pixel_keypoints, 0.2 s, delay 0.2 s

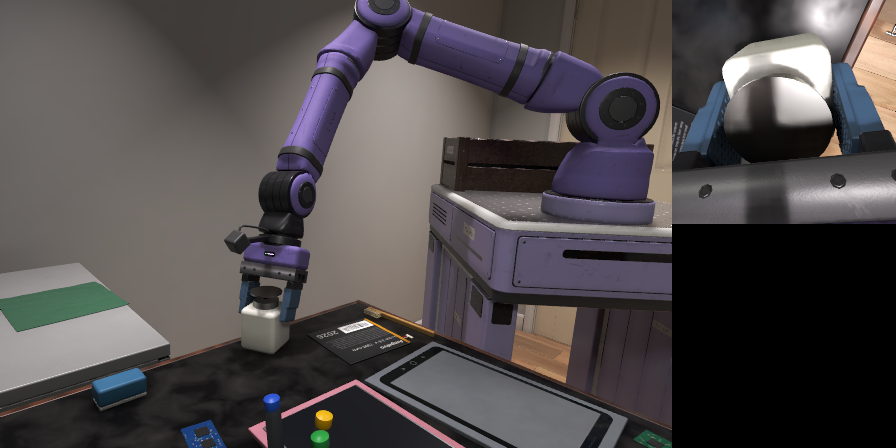R -108 136 686, -15 98 -13, -94 -11 32, 60. Camera 326, 4 -98 -19

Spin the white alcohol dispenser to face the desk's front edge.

R447519488451638487414624493
